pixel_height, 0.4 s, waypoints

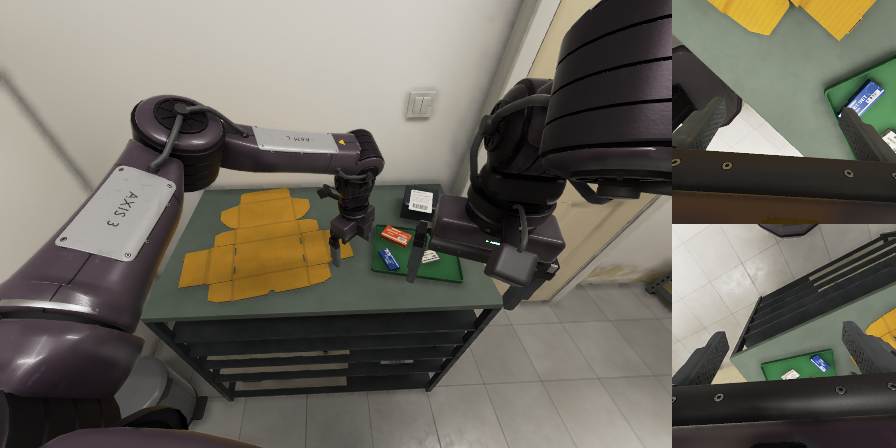R 160 299 195, 0 100 0, -94 0 33, 110. L 42 532 458, 2 100 -2, 68 0 73, 110. Base. Head 19 44. Camera 680, 0 70 72, 100 0 0

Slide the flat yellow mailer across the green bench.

R459284381500500500500 L351245152503502502500
